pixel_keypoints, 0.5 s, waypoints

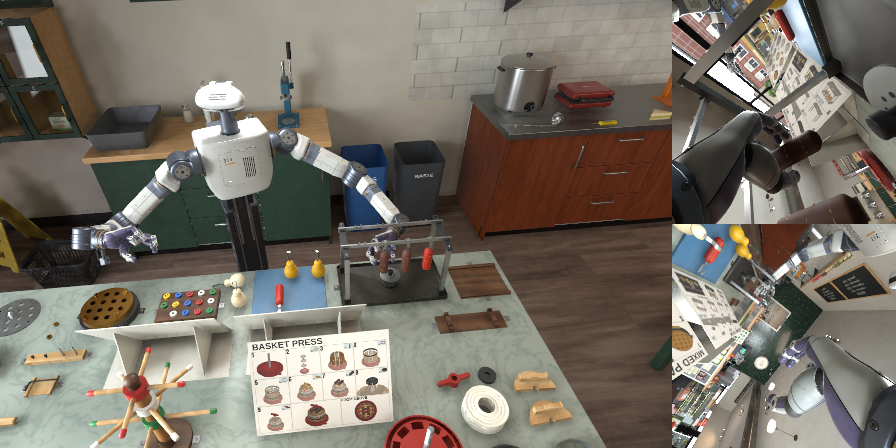R -609 93 1289, 71 43 -55, 70 -46 55, 50, tips 15 14 124, 24 79 125, 6 79 125, -10 40 66, -21 39 60. L 183 141 1571, 10 63 -77, 100 -6 8, 50, tips 15 -14 124, 24 -79 126, 6 -79 125, -10 -40 62, -21 -38 58. Base. Camera 1274, -3 -78 -62

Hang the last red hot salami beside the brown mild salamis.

R292517500296552498319533502t499500500r500500500l500500500 L540518508552547509537549509t500500500i500500500m500500500r500499504l500499502 B500500500
